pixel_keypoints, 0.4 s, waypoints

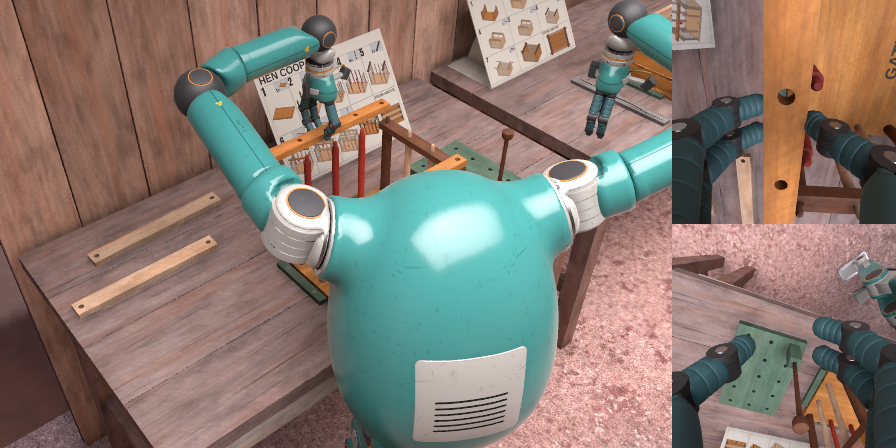R 553 -211 1541, 0 76 65, -48 57 -66, 41, tips 0 -30 145, 12 28 147, -12 29 146. L -34 -210 1631, 0 74 67, 63 52 -57, 24, tips 0 21 145, 12 -20 147, -12 -20 147. Base. Camera 1179, -1 -76 -65

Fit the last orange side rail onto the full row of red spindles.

R774273500764338501757361499t500500500i500501500m500501500 L487294496492368498484360493t500477490i500519493m500519493 B500500500
